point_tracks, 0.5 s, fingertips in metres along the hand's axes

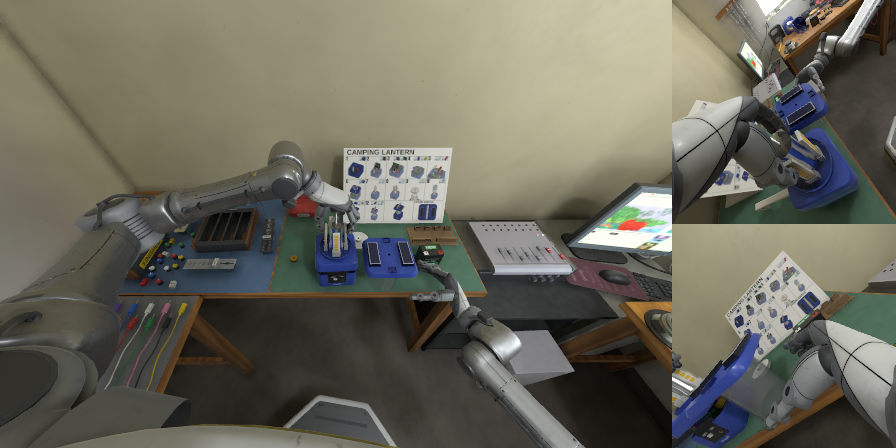R 250 169 685, -89 -17 43, 43 -65 63, 104, tips 9 -11 133, 25 111 135, 7 113 135, -11 113 132. L 0 12 635, 0 69 72, -100 5 -5, 56, tips 12 -14 134, 26 -86 136, 7 -86 136, -12 -47 60. Base. Head 8 46. Camera 684, 0 -69 -72
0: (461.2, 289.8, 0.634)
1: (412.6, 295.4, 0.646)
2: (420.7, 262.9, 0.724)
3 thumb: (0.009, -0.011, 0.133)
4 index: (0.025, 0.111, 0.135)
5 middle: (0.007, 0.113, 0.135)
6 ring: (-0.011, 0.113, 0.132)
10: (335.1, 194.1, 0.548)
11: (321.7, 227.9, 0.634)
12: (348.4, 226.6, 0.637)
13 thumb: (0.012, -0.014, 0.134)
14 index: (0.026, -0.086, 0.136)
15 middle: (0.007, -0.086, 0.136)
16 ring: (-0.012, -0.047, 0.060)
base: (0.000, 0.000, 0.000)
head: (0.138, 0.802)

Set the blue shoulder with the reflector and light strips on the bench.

0: (461.1, 289.8, 0.633)
1: (412.6, 295.4, 0.646)
2: (420.6, 262.9, 0.724)
4 index: (0.025, 0.113, 0.135)
5 middle: (0.007, 0.112, 0.135)
6 ring: (-0.011, 0.113, 0.131)
10: (335.0, 189.5, 0.538)
11: (324.1, 224.4, 0.624)
12: (346.0, 223.3, 0.627)
13 thumb: (0.013, -0.032, 0.132)
14 index: (0.025, -0.076, 0.134)
15 middle: (0.007, -0.075, 0.133)
16 ring: (-0.011, -0.046, 0.061)
